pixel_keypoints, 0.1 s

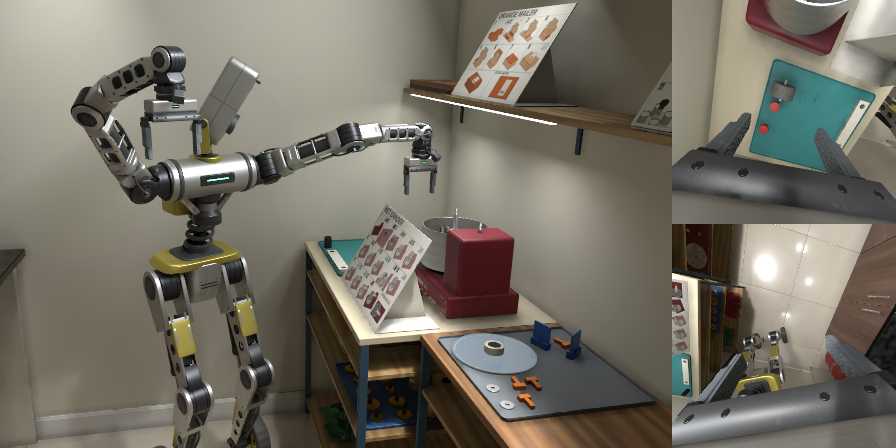R -382 -170 1415, -2 96 27, -76 16 -63, 110. L 299 -120 2162, -1 96 27, -95 7 -29, 88. Base. Camera 749, 2 -96 -27

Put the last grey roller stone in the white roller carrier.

R335315498363389498312396498 L584399498569450499596448499 B502500499
